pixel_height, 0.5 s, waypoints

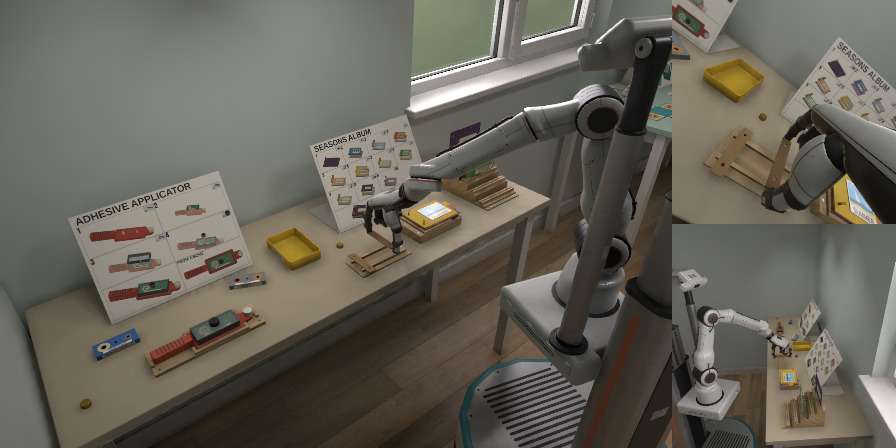R 104 861 1239, -2 100 2, -59 -3 81, 68, tips 21 6 177, 22 128 178, 9 62 94, -14 58 84, -30 57 75. Base. Camera 924, -2 54 84, 100 4 0

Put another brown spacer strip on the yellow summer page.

R405213095501501499485t500508500i499493501m500502495r499503496l500502497 B500500500
